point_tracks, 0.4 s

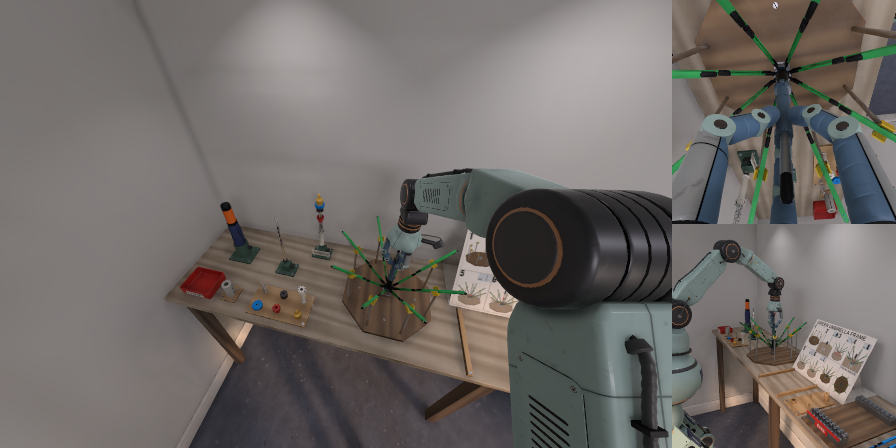R 187 119 698, -5 75 66, -76 40 -51, 10, tips 0 -13 146, 11 7 147, -12 6 148. Base. Camera 740, 0 -75 -67
0: (404.6, 233.3, 0.619)
1: (397.9, 258.8, 0.705)
2: (391.9, 263.5, 0.690)
3: (0.000, -0.013, 0.146)
4: (0.011, 0.007, 0.147)
5: (-0.012, 0.006, 0.148)
base: (0.000, 0.000, 0.000)

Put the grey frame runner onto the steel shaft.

0: (404.3, 234.7, 0.622)
1: (396.7, 260.6, 0.706)
2: (392.7, 263.7, 0.696)
3: (0.000, -0.005, 0.142)
4: (0.000, 0.001, 0.141)
5: (0.000, 0.000, 0.141)
